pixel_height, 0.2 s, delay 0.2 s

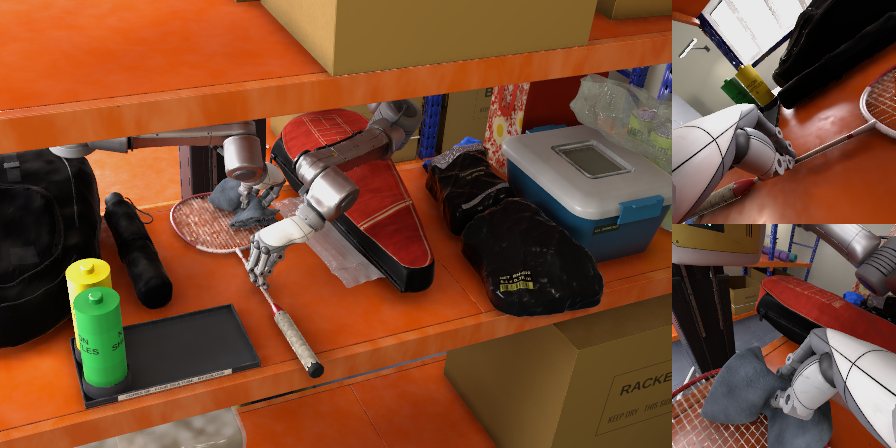R -135 1027 1640, -27 93 25, 69 0 72, 10, tips 15 26 134, 25 52 135, 7 53 136, -11 49 129. L -99 1038 1363, -24 96 -15, 80 28 53, 0, tips 18 -46 134, 25 -55 136, 7 -55 136, -11 -51 131. Base. Camera 1064, 3 55 83, 100 -5 0

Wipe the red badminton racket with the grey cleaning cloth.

R256220034489515490490t507549477i493475486m498484491r500498499 L259279020501500500500t500496498i498506498m499505498r500500500 B500500500
